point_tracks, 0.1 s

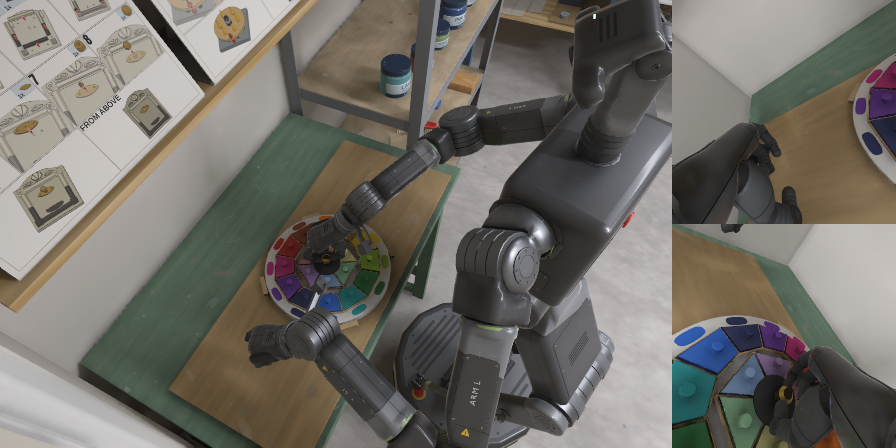R -25 90 1158, 6 57 82, -99 14 -2, 8, tips 17 30 106, 18 62 108, 7 44 63, -10 42 56, -22 41 51. L -124 267 976, 5 57 82, 97 17 -18, 26, tips 16 -19 107, 16 -75 108, 7 -44 74, -10 -40 66, -22 -39 60. Base. Camera 1051, -6 -57 -82
0: (321.2, 232.2, 1.060)
1: (330.7, 258.1, 1.158)
2: (319.6, 259.7, 1.158)
3: (0.017, 0.030, 0.106)
4: (0.018, 0.062, 0.108)
5: (0.007, 0.044, 0.063)
6: (-0.010, 0.042, 0.056)
7: (-0.022, 0.041, 0.051)
10: (265.9, 327.8, 0.877)
11: (286.3, 352.2, 0.972)
12: (265.7, 347.3, 0.980)
13: (0.016, -0.019, 0.107)
14: (0.016, -0.075, 0.108)
15: (0.007, -0.044, 0.074)
16: (-0.010, -0.040, 0.066)
17: (-0.022, -0.039, 0.060)
base: (0.000, 0.000, 0.000)

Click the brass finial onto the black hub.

0: (321.2, 232.7, 1.063)
1: (329.1, 258.7, 1.161)
2: (321.2, 259.8, 1.161)
3: (0.018, 0.039, 0.102)
4: (0.021, 0.049, 0.101)
6: (-0.010, 0.043, 0.056)
7: (-0.021, 0.040, 0.052)
10: (265.9, 327.8, 0.877)
11: (286.3, 352.2, 0.971)
12: (265.7, 347.3, 0.980)
14: (0.016, -0.075, 0.107)
15: (0.007, -0.044, 0.075)
16: (-0.010, -0.040, 0.065)
17: (-0.021, -0.039, 0.060)
